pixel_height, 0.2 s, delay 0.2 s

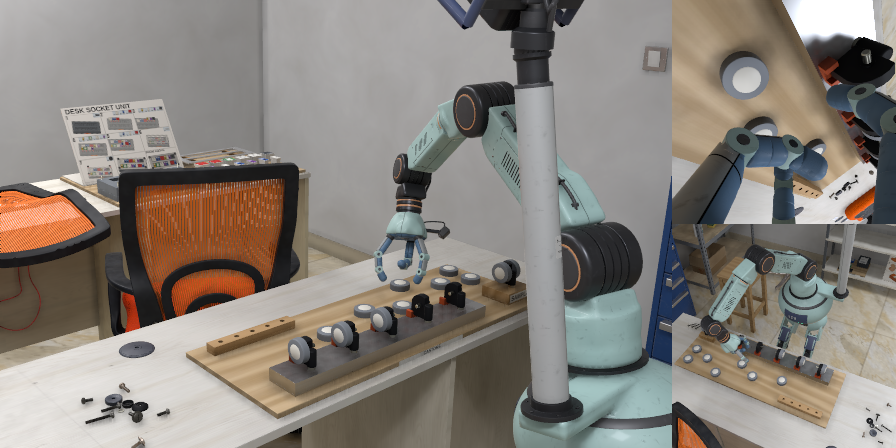R 164 649 1657, -8 90 -43, -36 -43 -83, 60, tips 0 24 111, 39 23 147, -39 22 147. Base. Camera 748, 0 30 95, 100 -2 0

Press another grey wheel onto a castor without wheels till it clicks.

R405292050484495516499t500500502i500500500m499500500 B500500500
